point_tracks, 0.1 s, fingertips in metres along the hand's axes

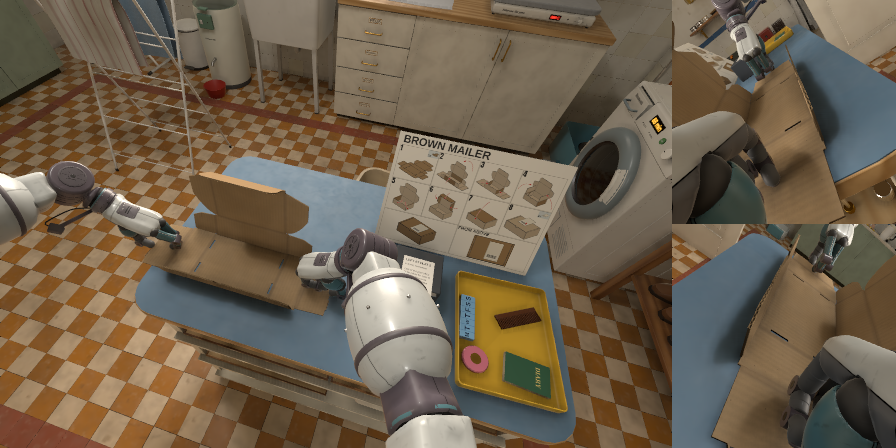R -41 165 798, 4 58 82, -91 -31 27, 5, tips 23 22 134, 29 40 103, 8 54 93. L -469 61 849, 11 58 80, -98 -5 17, 30, tips 24 -23 134, 25 -92 135, 9 -55 92. Base. Camera 730, 5 -61 -79
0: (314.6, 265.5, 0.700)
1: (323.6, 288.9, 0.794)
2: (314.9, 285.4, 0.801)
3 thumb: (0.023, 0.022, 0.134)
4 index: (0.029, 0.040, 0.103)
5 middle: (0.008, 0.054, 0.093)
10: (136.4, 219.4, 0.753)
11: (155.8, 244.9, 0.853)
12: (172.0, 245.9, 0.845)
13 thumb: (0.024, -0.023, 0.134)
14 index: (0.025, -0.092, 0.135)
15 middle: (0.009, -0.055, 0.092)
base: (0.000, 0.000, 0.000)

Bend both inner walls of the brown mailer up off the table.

0: (313.3, 264.7, 0.698)
1: (321.6, 287.9, 0.794)
2: (313.9, 284.8, 0.799)
3 thumb: (0.023, 0.025, 0.133)
10: (138.5, 219.8, 0.753)
11: (160.2, 245.3, 0.853)
12: (171.4, 246.0, 0.847)
13 thumb: (0.025, -0.027, 0.132)
14 index: (0.025, -0.090, 0.135)
15 middle: (0.009, -0.055, 0.093)
